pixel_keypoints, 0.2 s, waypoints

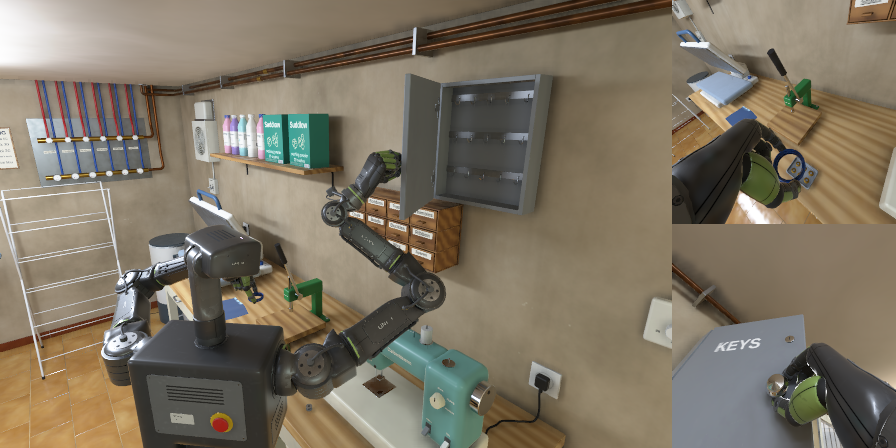R 173 -159 972, 94 -19 29, -3 -88 -48, 6, tips 15 30 123, 17 57 123, 7 45 63, -10 43 56, -22 42 51. L -266 233 1211, 39 88 28, 10 26 -96, 29, tips 16 -17 124, 15 -76 125, 6 -45 63, -10 -43 56, -22 -42 51. Camera 898, -1 -96 -27

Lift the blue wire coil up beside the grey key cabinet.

R506414543548411526549401531t503526490i503479490m500500501r500500500l501500500 L391539485408589493410583482t501475494i503524494m500500501r500500500l501501501
